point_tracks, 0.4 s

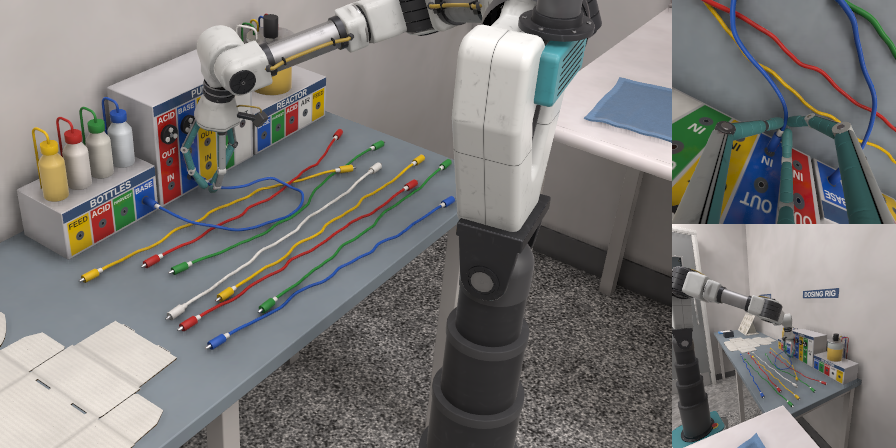R -244 -79 1872, -15 77 62, -61 42 -67, 7, tips 0 -7 200, 9 6 200, -7 10 199. Base. Camera 1795, 3 -83 -55
0: (214.6, 131.6, 1.797)
1: (214.8, 179.8, 1.881)
2: (205.3, 185.2, 1.863)
3: (0.000, -0.007, 0.200)
4: (0.009, 0.006, 0.200)
5: (-0.007, 0.010, 0.199)
base: (0.000, 0.000, 0.000)

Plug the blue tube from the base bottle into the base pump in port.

0: (218.9, 133.1, 1.788)
1: (211.8, 177.9, 1.876)
2: (205.2, 182.3, 1.862)
3: (0.000, 0.006, 0.195)
4: (-0.007, -0.003, 0.194)
5: (0.001, -0.001, 0.195)
